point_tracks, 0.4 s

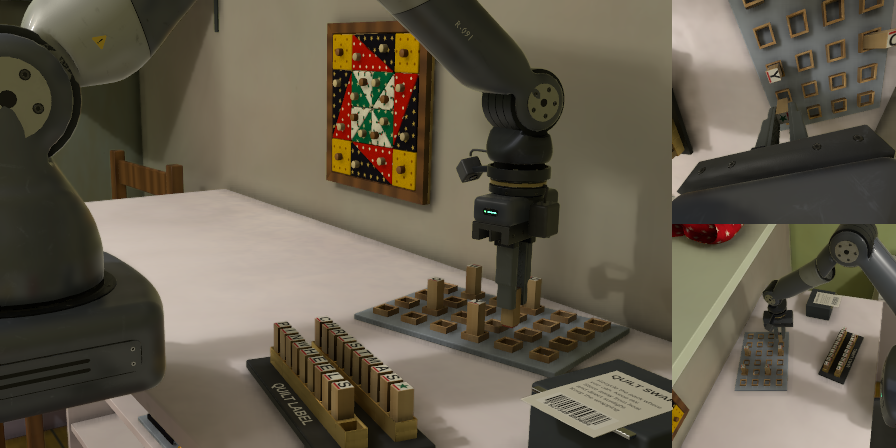R 204 83 931, 0 98 21, 67 -16 73, 15. Base. Camera 351, 1 -98 -21
0: (516.6, 192.2, 0.905)
1: (503.4, 297.9, 0.918)
2: (518.8, 291.2, 0.944)
base: (0.000, 0.000, 0.000)

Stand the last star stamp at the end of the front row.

0: (510.5, 161.7, 0.883)
1: (501.4, 269.5, 0.900)
2: (507.3, 265.5, 0.916)
